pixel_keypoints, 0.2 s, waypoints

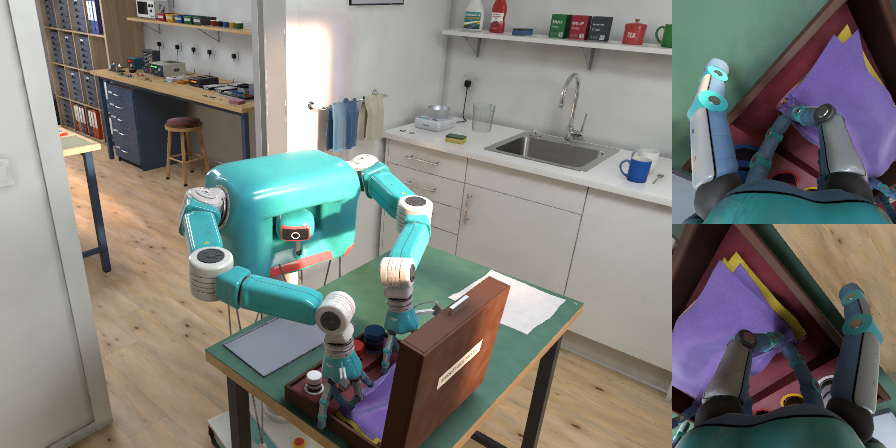R 21 378 1138, 10 95 30, -75 -12 65, 1, tips 0 -10 121, 75 0 122, 0 5 120, -83 0 119. L 161 311 1290, 11 95 30, 75 12 -65, 0, tips 0 14 122, 76 0 122, 0 0 120, -76 0 122. Base. Camera 847, 2 -91 -41

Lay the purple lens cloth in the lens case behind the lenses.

R503691499515770496503762502t500494502i513500493m500510503r491500494 L564626498573696495563690501t500503500i514500492m500486502r488500494 B500500500
